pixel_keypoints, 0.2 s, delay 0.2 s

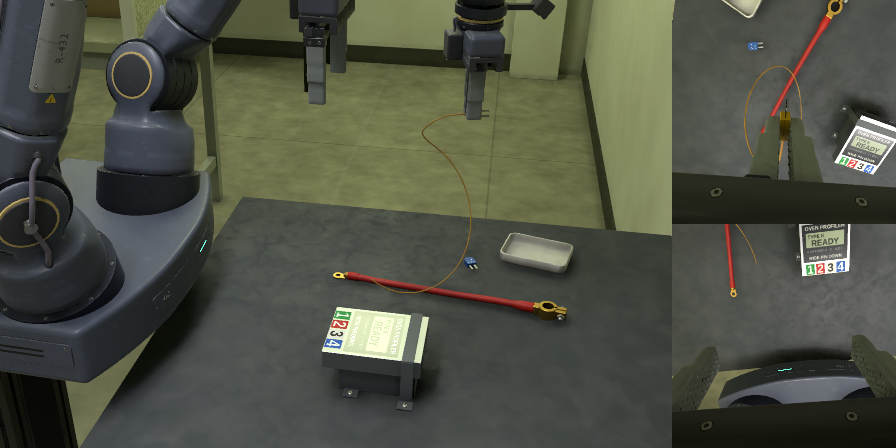R -10 -186 1085, 0 88 48, -21 47 -86, 110. L 195 -164 1214, 0 87 48, 7 48 -87, 7. Base. Camera 746, 0 -88 -48

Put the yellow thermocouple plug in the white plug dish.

R491143500 L667206523660331525660322519 B500500500
